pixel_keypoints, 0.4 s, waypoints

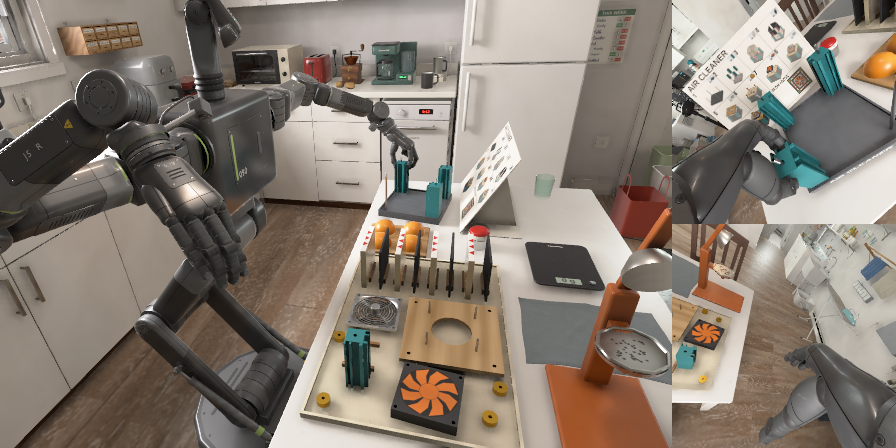R -168 43 556, 6 88 47, 78 26 -57, 96, tips 15 -12 123, 21 106 124, 4 106 125, -13 107 122, -28 104 102. L 258 -224 1600, 6 88 46, -90 -16 42, 34, tips 14 -19 124, 23 -65 125, 6 -72 125, -10 -43 56, -22 -42 51. Base. Camera 1452, -6 -88 -47

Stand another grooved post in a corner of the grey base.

R355421499349528499402567501 L566367503560411500570413504t501495500i500503500m500502500r501501500l501501501 B500500500
